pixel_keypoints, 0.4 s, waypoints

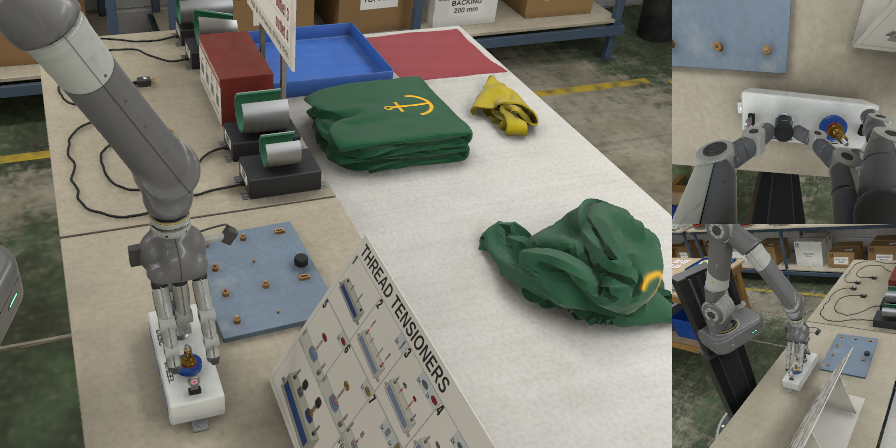R -255 146 1332, -5 81 59, 37 56 -74, 22, tips 0 -24 176, 30 106 171, 0 21 178, -30 106 171. Base. Camera 1872, 5 -81 -59

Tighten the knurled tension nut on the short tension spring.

R337546501338620501347646500t500497500i500501500m500502500r500500500 B500500500
